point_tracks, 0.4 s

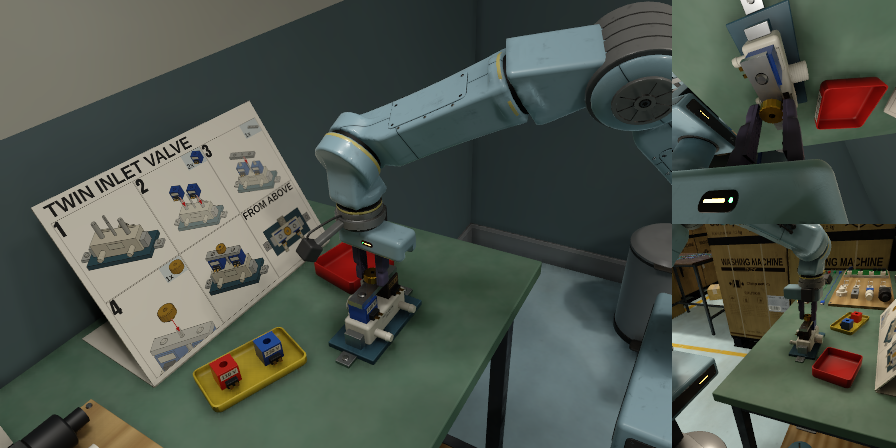R 43 68 819, 10 84 54, -78 -27 56, 24. Base. Camera 603, -11 -84 -53
0: (357.9, 199.1, 0.755)
1: (376.6, 274.1, 0.807)
2: (352.2, 264.6, 0.832)
base: (0.000, 0.000, 0.000)

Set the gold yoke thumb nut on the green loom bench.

0: (357.3, 203.6, 0.747)
1: (375.3, 271.0, 0.815)
2: (352.0, 277.5, 0.808)
